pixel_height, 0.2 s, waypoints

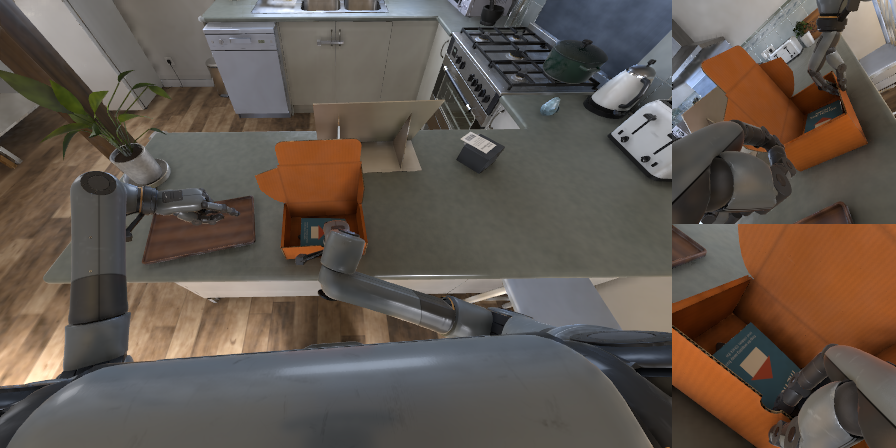R -9 586 298, 1 100 0, -8 0 100, 0, tips 16 40 123, 24 53 124, 6 53 125, -13 53 121. L -332 513 341, 24 97 11, -88 26 -39, 0, tips 35 -77 94, 30 -110 121, 6 -40 65, -13 -38 60. Base. Head -4 57. Camera 651, 0 84 54, 100 0 0

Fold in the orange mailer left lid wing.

R332246061500500500501t507538478i498481490m500487493r501493497 L214219138t500500500m500500500r500501501 B500500500
